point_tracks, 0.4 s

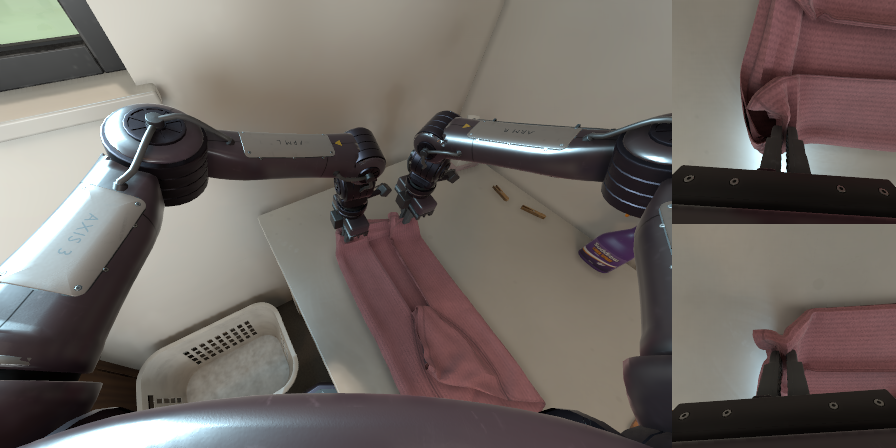R 197 -18 721, -3 55 83, 38 78 -50, 6. L 30 32 679, -3 55 83, 37 78 -50, 5. Base. Head 0 52. Camera 631, 0 -62 -79
0: (416.8, 188.7, 0.621)
1: (401.7, 213.3, 0.727)
2: (406.5, 220.4, 0.714)
10: (349.8, 207.7, 0.579)
11: (348.0, 238.5, 0.672)
12: (344.3, 231.1, 0.685)
base: (0.000, 0.000, 0.000)
head: (0.001, 0.902)

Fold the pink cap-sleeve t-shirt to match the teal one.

0: (421.2, 189.8, 0.603)
1: (404.8, 214.0, 0.711)
2: (409.7, 221.3, 0.698)
10: (352.6, 209.2, 0.562)
11: (350.1, 240.4, 0.656)
12: (346.0, 232.1, 0.669)
head: (0.003, 0.902)
